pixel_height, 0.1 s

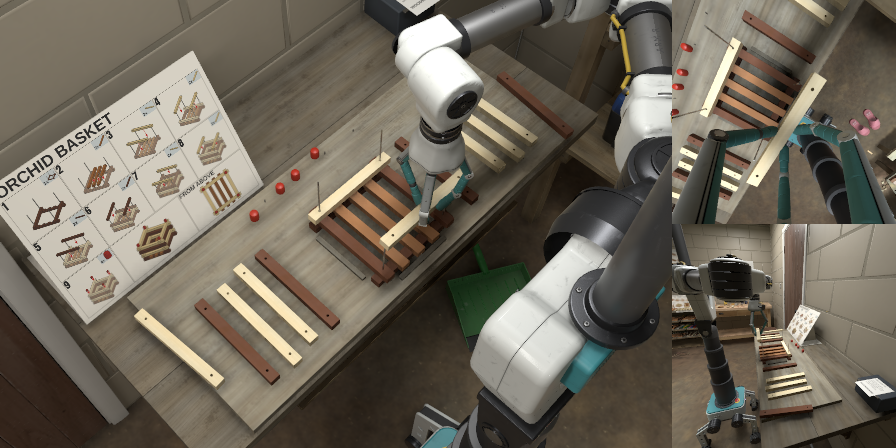R 138 1078 694, 0 100 -1, 71 0 -71, 26, tips 0 -17 198, 17 11 199, -18 11 200. Base. Camera 1264, -1 85 52, 100 1 0

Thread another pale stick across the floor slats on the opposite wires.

R425205184499500499485t500514495i494487496m505488497 B500500500
